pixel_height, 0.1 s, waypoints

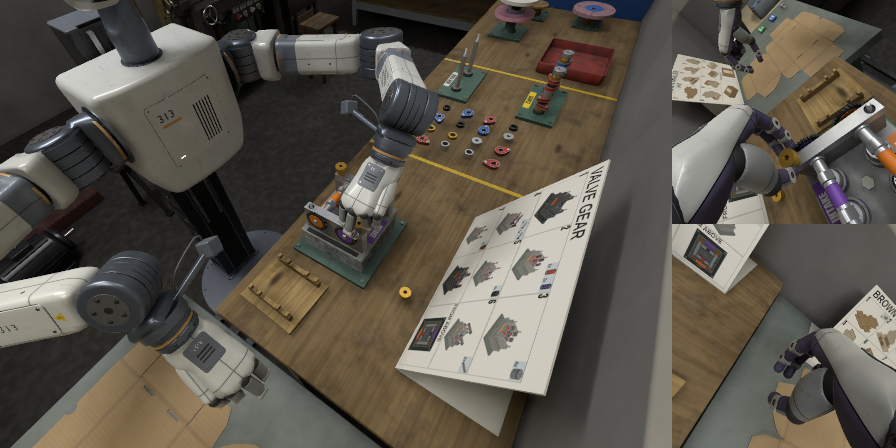R -168 521 112, -1 100 0, 83 0 -56, 24, tips 15 27 124, 23 66 126, 7 67 125, -9 40 66, -21 39 59. L 15 492 366, 0 100 1, 62 0 78, 18, tips 14 -30 125, 24 -63 126, 6 -63 125, -10 -43 56, -22 -42 51. Camera 657, -5 80 60, 100 6 0

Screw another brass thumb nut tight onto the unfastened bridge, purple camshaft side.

R246369135500500500499t500500500i500500500m500500500l500500499 L358221165500551500502t500502500i500498500m500498500r500500500l501501501
